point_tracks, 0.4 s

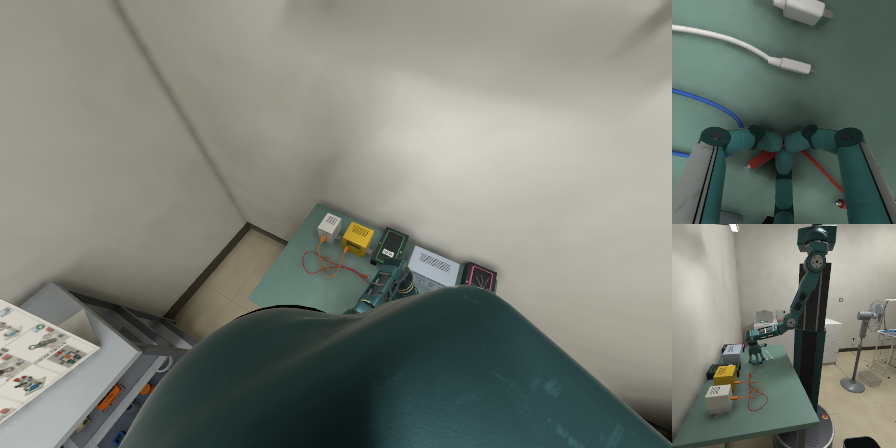R 218 310 870, -13 61 78, -88 -43 19, 4, tips 0 -11 134, 9 5 135, -9 5 134. Base. Head -38 57. Camera 896, 0 -54 -84
0: (402.5, 291.4, 0.776)
1: (394.1, 304.5, 0.868)
2: (388.3, 301.4, 0.872)
3: (0.000, -0.011, 0.134)
4: (0.009, 0.005, 0.135)
5: (-0.009, 0.005, 0.134)
base: (0.000, 0.000, 0.000)
head: (-0.662, 0.995)

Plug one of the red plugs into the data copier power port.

0: (402.6, 291.2, 0.778)
1: (393.8, 304.0, 0.870)
2: (389.0, 301.4, 0.873)
3: (0.000, -0.009, 0.134)
4: (0.006, 0.003, 0.133)
5: (-0.006, 0.004, 0.133)
